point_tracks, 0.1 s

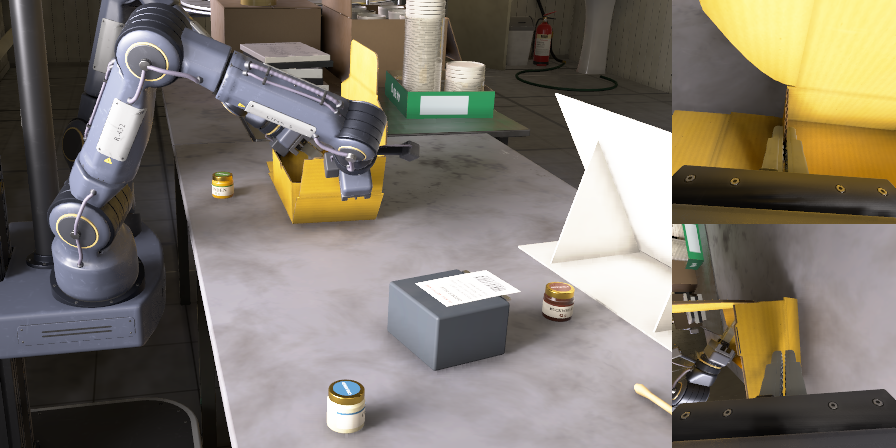R 21 -69 1447, -6 30 95, 12 95 -29, 3. L -24 -129 1752, 72 57 40, 23 34 -91, 2. Base. Camera 532, 2 -94 -35
0: (352.9, 156.2, 1.332)
1: (346.5, 176.1, 1.450)
2: (348.1, 188.6, 1.443)
10: (280.3, 125.2, 1.705)
11: (324.8, 162.2, 1.742)
12: (322.4, 159.3, 1.762)
base: (0.000, 0.000, 0.000)

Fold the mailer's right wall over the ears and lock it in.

0: (350.4, 162.9, 1.352)
1: (342.9, 168.6, 1.475)
2: (346.6, 200.5, 1.461)
10: (281.0, 128.4, 1.707)
11: (325.4, 165.2, 1.745)
12: (323.3, 162.5, 1.763)
